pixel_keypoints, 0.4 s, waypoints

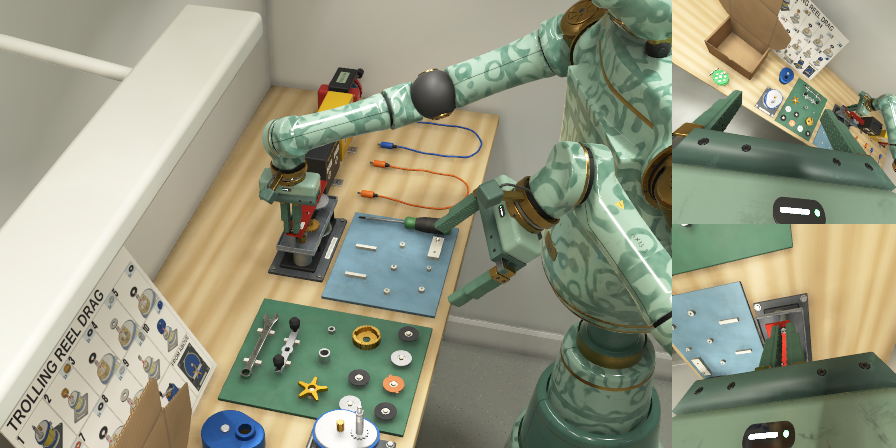R -87 3 2026, 2 78 62, -98 -12 18, 8. L 153 47 1338, -66 51 55, -8 -78 62, 110. Base. Camera 1396, -1 -78 -63

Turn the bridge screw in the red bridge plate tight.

R453428500466503499446500501 L684482500 B500500500
